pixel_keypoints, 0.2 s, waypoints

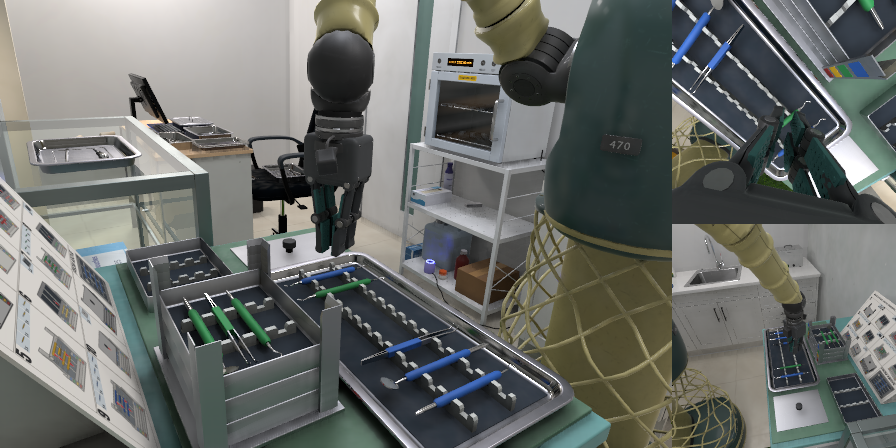R -1 20 655, -3 94 34, -88 -19 44, 12. Camera 375, 3 -94 -35

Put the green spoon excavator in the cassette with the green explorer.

R508415549512536543498527552
